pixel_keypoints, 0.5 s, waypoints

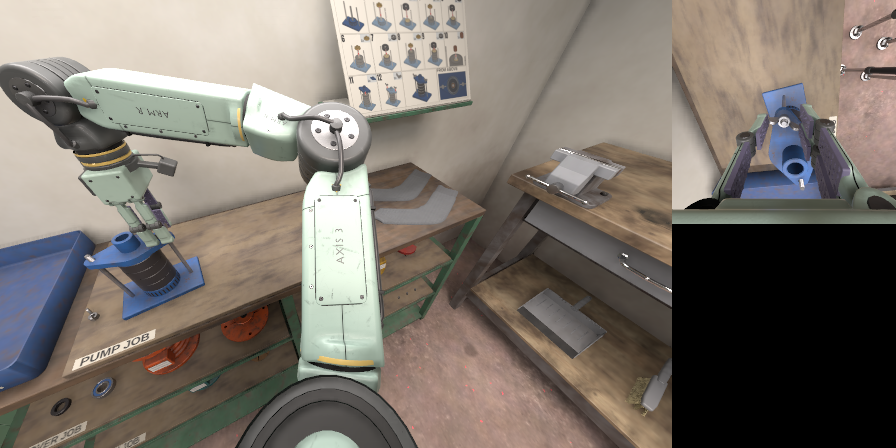R -359 9 457, 0 74 67, 32 64 -70, 40. Base. Camera 486, 0 -74 -67

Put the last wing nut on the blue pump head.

R271394427317468448309499432 B500500500
